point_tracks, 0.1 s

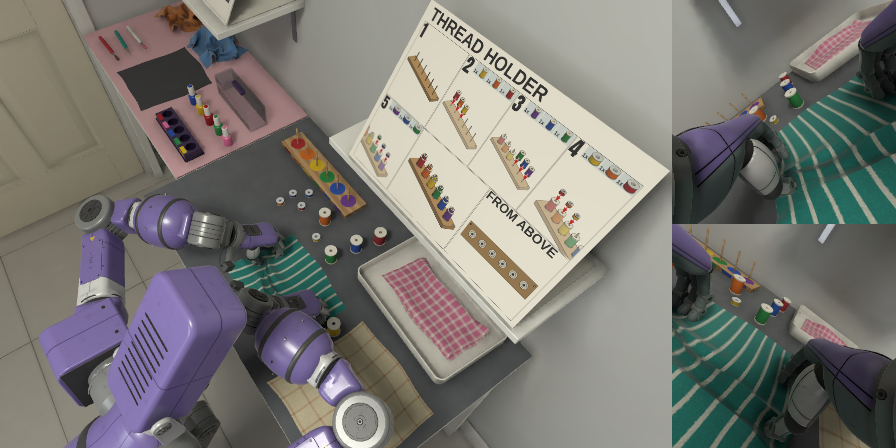R -75 213 1144, 3 55 84, 85 -45 26, 52, tips 15 2 124, 22 69 125, 4 70 125, -13 69 122. L -167 83 1232, 3 55 84, -85 45 -26, 28, tips 15 -26 124, 21 -69 125, 4 -70 126, -13 -70 122. Base. Camera 1081, 0 -56 -83
0: (297.2, 294.0, 1.044)
1: (288.2, 324.6, 1.134)
2: (315.8, 308.8, 1.153)
3: (0.015, 0.002, 0.124)
4: (0.022, 0.069, 0.125)
5: (0.004, 0.070, 0.125)
6: (-0.013, 0.069, 0.122)
10: (259.1, 230.8, 1.132)
11: (258.2, 261.6, 1.226)
12: (275.6, 252.5, 1.238)
13: (0.015, -0.026, 0.124)
14: (0.021, -0.069, 0.125)
15: (0.004, -0.070, 0.126)
16: (-0.013, -0.070, 0.122)
base: (0.000, 0.000, 0.000)

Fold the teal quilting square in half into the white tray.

0: (297.4, 294.3, 1.045)
1: (292.0, 322.8, 1.139)
2: (313.2, 310.6, 1.153)
3: (0.015, 0.013, 0.125)
4: (0.021, 0.067, 0.125)
5: (0.004, 0.068, 0.125)
6: (-0.013, 0.065, 0.122)
10: (259.3, 231.2, 1.133)
11: (257.3, 262.5, 1.227)
12: (276.7, 252.3, 1.241)
13: (0.015, -0.022, 0.125)
14: (0.021, -0.070, 0.125)
15: (0.004, -0.071, 0.126)
16: (-0.013, -0.071, 0.122)
